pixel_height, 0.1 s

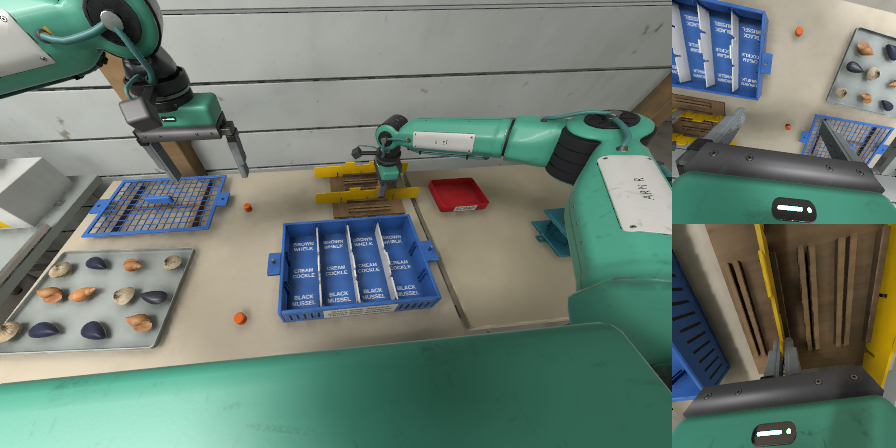R 150 525 544, 1 100 -3, -9 3 100, 4. L -225 257 318, 0 100 0, -100 0 -9, 110. Base. Camera 572, 0 79 61, 100 0 0

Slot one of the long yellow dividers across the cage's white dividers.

R380191047500500500496 L208170315 B500500500
